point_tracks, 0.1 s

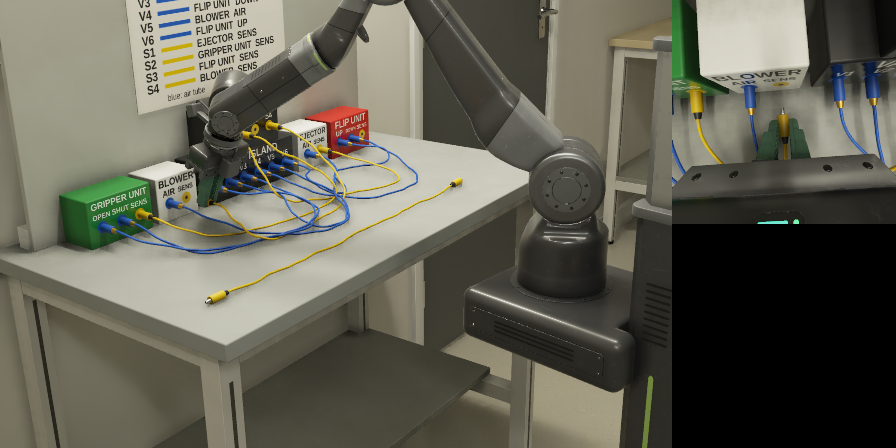R -243 -49 1734, -28 78 56, 63 -29 72, 13. Base. Camera 589, -4 -94 -35
0: (219.5, 144.2, 1.667)
1: (199.8, 199.2, 1.722)
2: (212.4, 194.5, 1.745)
base: (0.000, 0.000, 0.000)

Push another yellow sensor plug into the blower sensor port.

0: (216.8, 144.2, 1.672)
1: (199.5, 198.1, 1.732)
2: (207.2, 195.2, 1.747)
